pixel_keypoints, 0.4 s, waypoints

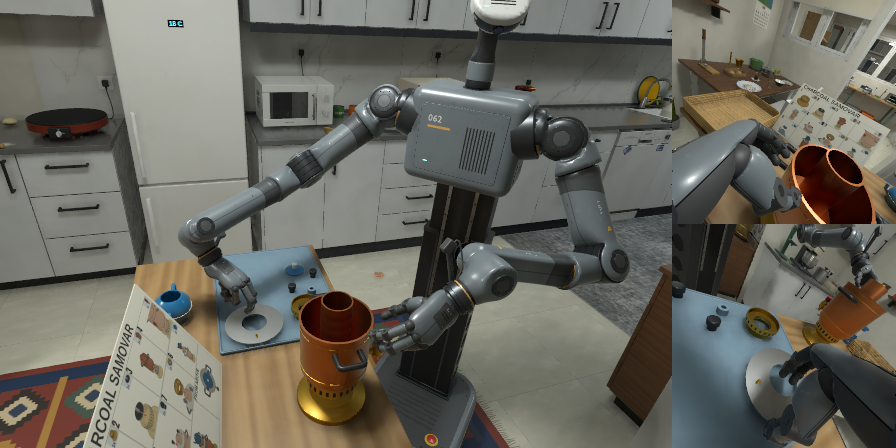R -267 212 1112, -2 88 48, 89 24 -40, 60, tips 17 9 123, 27 85 125, 6 85 124, -13 40 67. L 90 194 776, -75 30 59, 39 -51 76, 41, tips 17 -18 124, 26 -76 125, 6 -76 125, -13 -41 67. Base. Camera 781, 5 -88 -47

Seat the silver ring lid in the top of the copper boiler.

R398581512390626511415642508t500500500i500500500m500500500r500500500 L602634500551632503541669497t500501500i500499500m500500500r500500500 B500500500
